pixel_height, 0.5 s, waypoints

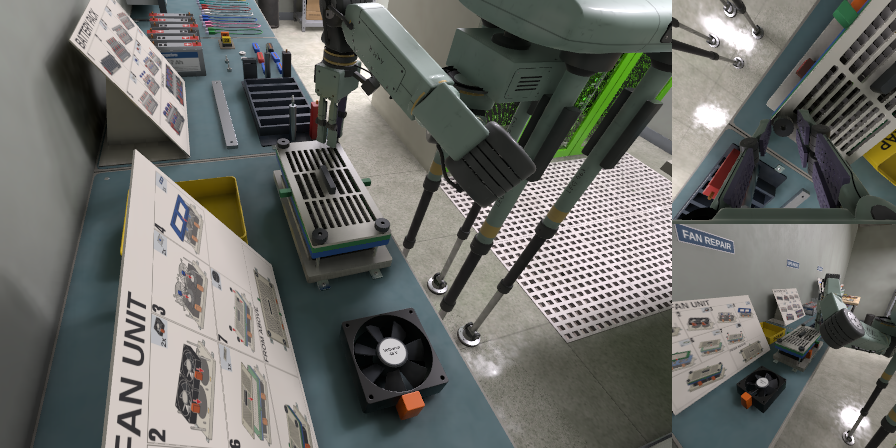R 31 398 687, 0 100 0, -54 0 -84, 32. Base. Camera 513, 7 70 71, 100 -9 0

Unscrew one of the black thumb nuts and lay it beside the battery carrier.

R332131116500477500486 B500500500
